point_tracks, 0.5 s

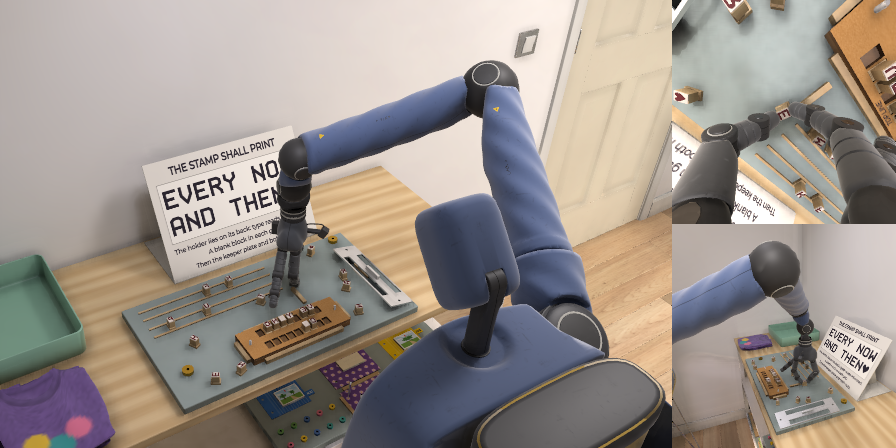R -109 125 1933, -5 81 59, -18 57 -80, 65, tips 0 -17 177, 15 15 178, -15 126 155. Base. Camera 1310, 6 -80 -60
0: (291.5, 234.9, 1.862)
1: (294.2, 263.2, 1.967)
2: (286.5, 284.9, 1.899)
3: (0.000, -0.017, 0.177)
4: (0.015, 0.015, 0.178)
5: (-0.015, 0.126, 0.155)
base: (0.000, 0.000, 0.000)

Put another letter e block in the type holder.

0: (294.6, 222.5, 1.826)
1: (296.0, 253.7, 1.925)
2: (290.3, 271.7, 1.869)
3: (0.000, -0.011, 0.175)
4: (0.015, 0.008, 0.175)
5: (-0.015, 0.126, 0.156)
